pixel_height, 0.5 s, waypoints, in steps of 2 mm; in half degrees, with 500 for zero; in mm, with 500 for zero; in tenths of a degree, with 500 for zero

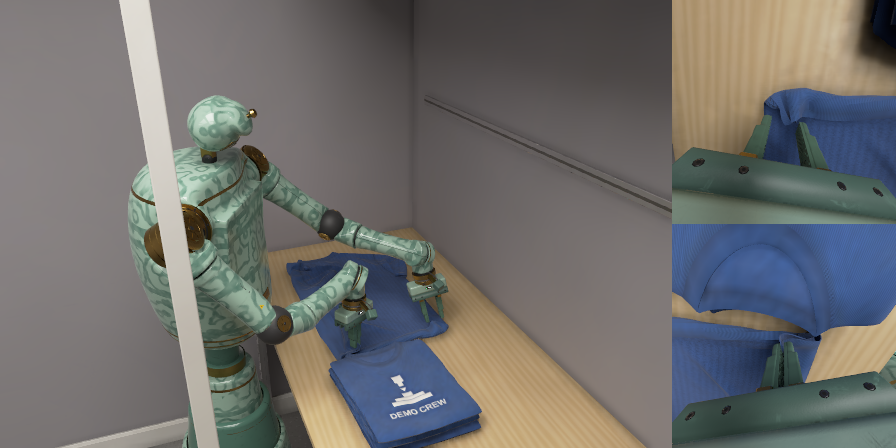R 9 1018 1458, 0 100 0, -69 0 -72, 3. L 251 1030 1597, 21 97 -9, -97 20 -16, 35. Base. Camera 1072, -2 41 91, 100 4 0

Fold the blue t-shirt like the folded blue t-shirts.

R354341027500500500497 L433320012500500500500 B500500500
